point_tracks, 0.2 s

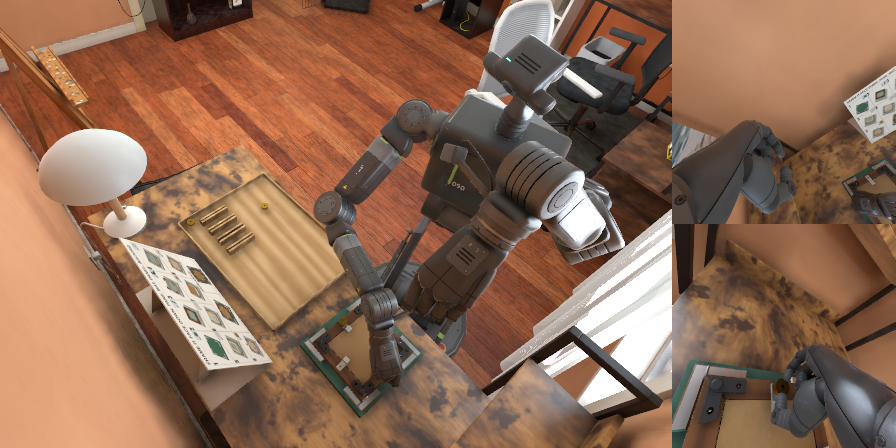R 131 389 1081, -8 59 80, 28 79 -55, 9, tips 17 28 107, 18 62 108, 6 43 67, -10 40 59, -21 40 53. L 129 106 586, -8 59 81, 75 -50 44, 6, tips 17 -32 106, 18 -62 108, 6 -43 74, -10 -41 66, -22 -39 59. Base. Camera 1145, 8 -59 -81
0: (393.2, 354.6, 0.985)
1: (382.3, 364.0, 1.089)
2: (386.1, 374.9, 1.073)
3: (0.017, 0.028, 0.107)
4: (0.018, 0.062, 0.108)
5: (0.006, 0.043, 0.067)
6: (-0.010, 0.040, 0.059)
7: (-0.021, 0.040, 0.053)
10: (450.6, 252.7, 0.490)
11: (430.5, 291.6, 0.592)
12: (418.9, 301.9, 0.581)
13: (0.017, -0.032, 0.106)
14: (0.018, -0.062, 0.108)
15: (0.006, -0.043, 0.074)
16: (-0.010, -0.041, 0.066)
17: (-0.022, -0.039, 0.059)
base: (0.000, 0.000, 0.000)

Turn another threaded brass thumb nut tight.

0: (393.7, 354.4, 0.986)
1: (385.2, 365.6, 1.088)
2: (384.4, 373.1, 1.077)
3: (0.018, 0.037, 0.102)
4: (0.020, 0.050, 0.102)
5: (0.006, 0.043, 0.065)
6: (-0.010, 0.041, 0.057)
7: (-0.021, 0.040, 0.052)
10: (450.4, 252.6, 0.490)
11: (430.3, 291.6, 0.592)
12: (418.8, 301.8, 0.581)
13: (0.017, -0.032, 0.107)
14: (0.017, -0.062, 0.108)
17: (-0.021, -0.039, 0.059)
